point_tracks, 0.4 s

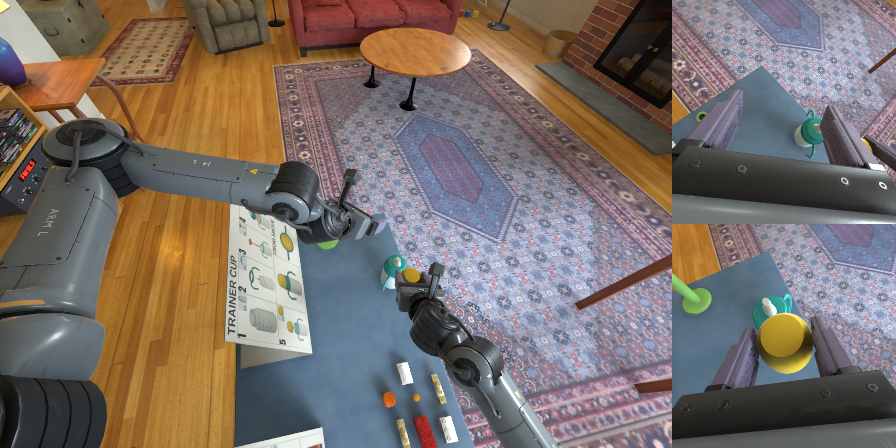R 191 137 703, 6 -28 96, 100 5 -5, 56. L 71 -23 663, 48 -10 87, 78 50 -37, 84. Head 38 54. Camera 819, 0 -59 -81
0: (421.3, 302.6, 0.587)
1: (394.9, 275.7, 0.704)
2: (425.0, 277.5, 0.701)
10: (341.6, 217.6, 0.558)
11: (382.7, 224.4, 0.643)
12: (347.3, 203.3, 0.682)
head: (0.670, 0.937)

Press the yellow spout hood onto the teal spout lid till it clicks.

0: (418.9, 297.0, 0.595)
1: (393.6, 271.3, 0.712)
2: (422.5, 273.0, 0.708)
10: (341.6, 217.6, 0.558)
11: (382.7, 224.4, 0.643)
12: (347.3, 203.4, 0.682)
